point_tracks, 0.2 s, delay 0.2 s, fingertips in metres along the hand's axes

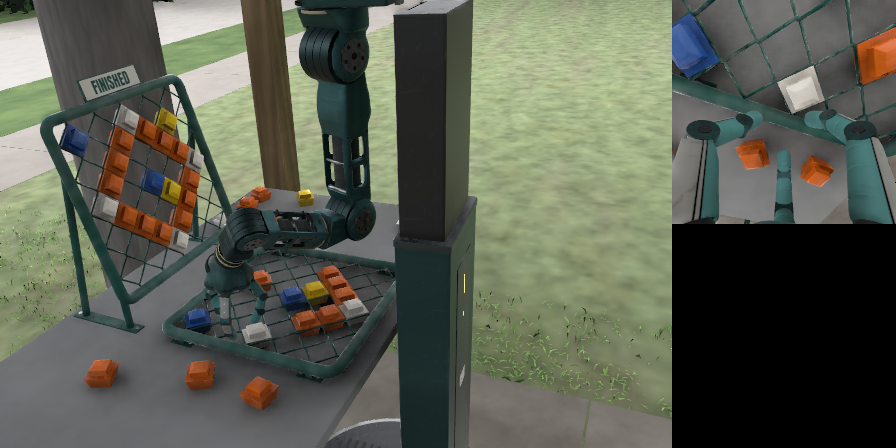R -206 203 1277, 7 90 43, 81 20 -55, 58, tips 0 -38 152, 32 18 152, -32 19 152. Base. Camera 803, -7 -90 -43
0: (227.4, 270.9, 1.225)
1: (222.4, 315.7, 1.298)
2: (249.6, 326.5, 1.255)
3 thumb: (0.000, -0.038, 0.152)
4 index: (0.032, 0.018, 0.152)
5 middle: (-0.032, 0.019, 0.152)
base: (0.000, 0.000, 0.000)

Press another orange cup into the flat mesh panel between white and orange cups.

0: (191.4, 292.6, 1.162)
1: (185.2, 339.7, 1.232)
2: (218.9, 349.0, 1.197)
3 thumb: (0.000, -0.039, 0.153)
4 index: (0.034, 0.020, 0.153)
5 middle: (-0.035, 0.020, 0.152)
